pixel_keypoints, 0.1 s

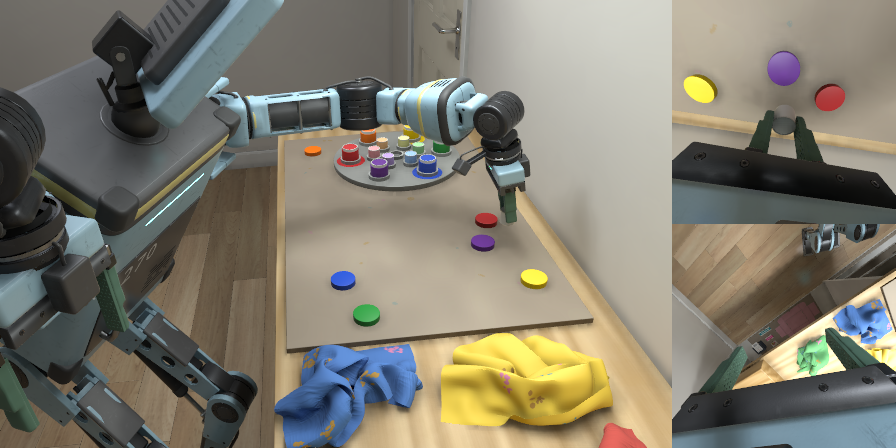R -233 123 508, 6 85 53, 32 -52 79, 110. L 343 -25 1144, 24 82 52, -2 -53 85, 29. Base. Camera 1484, -6 -85 -53

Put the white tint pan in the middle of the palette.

R192540500 L648382536652456523654463545 B500500500
